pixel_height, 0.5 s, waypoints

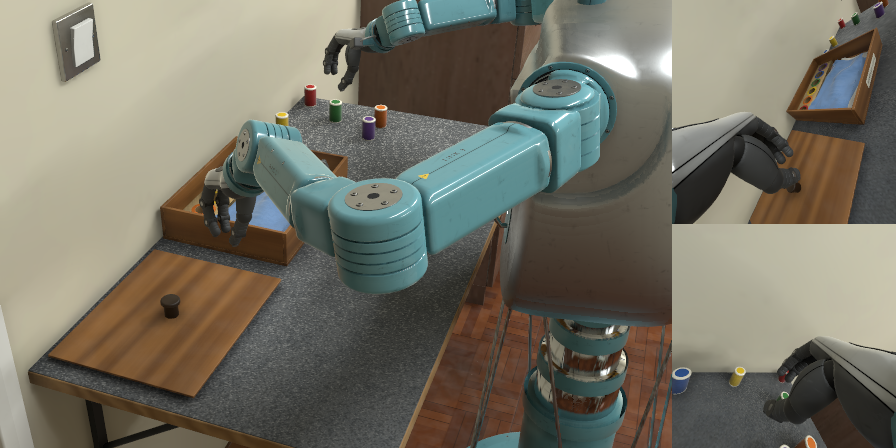R 9 693 1682, -33 94 12, -43 -26 86, 40, tips 15 19 124, 21 74 126, 4 74 125. L -149 691 1089, -10 99 4, 61 9 -79, 18, tips 15 -31 124, 21 -64 125, 4 -64 125. Base. Camera 845, 1 53 85, 100 -1 0

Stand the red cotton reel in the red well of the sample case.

R335075153500500500501t500500500i500500500m500500500 L227231154500500500501t500501500i500500500 B500500500
